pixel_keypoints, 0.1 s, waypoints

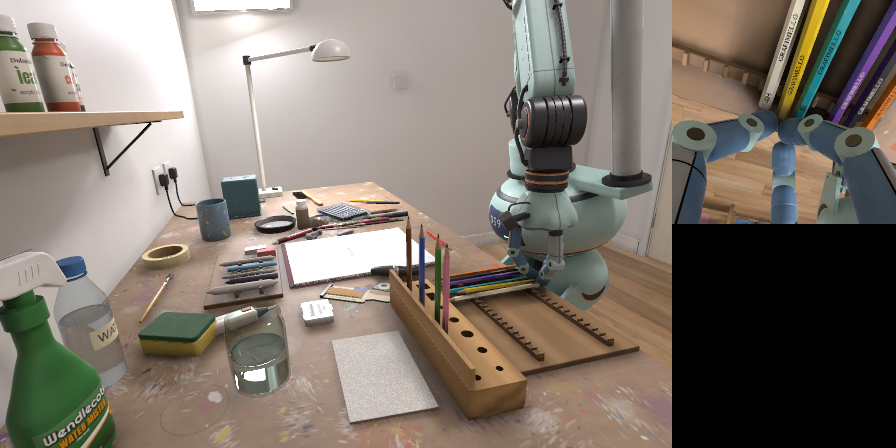R 342 86 636, 7 95 29, -2 -29 96, 8, tips 0 -14 146, 3 2 143, -16 9 147. Base. Camera 328, -7 -95 -30

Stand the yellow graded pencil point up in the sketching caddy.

R712471503708578507702569499t500504498i496492496m501500500 B500500500
